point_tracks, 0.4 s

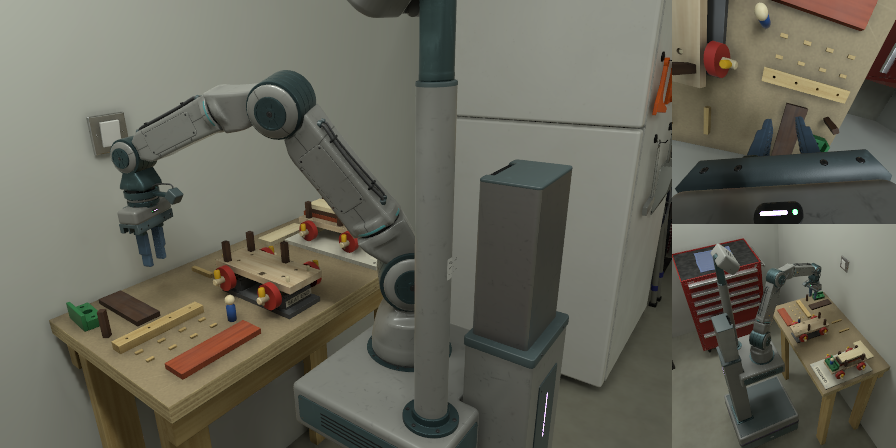R -388 70 1108, 6 94 35, -34 34 -87, 32. Base. Camera 575, -5 -94 -35
0: (143.0, 202.5, 1.067)
1: (161.0, 251.1, 1.131)
2: (145.4, 260.8, 1.086)
base: (0.000, 0.000, 0.000)

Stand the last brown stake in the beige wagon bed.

0: (98.4, 230.4, 1.023)
1: (117.3, 279.0, 1.089)
2: (103.7, 290.7, 1.041)
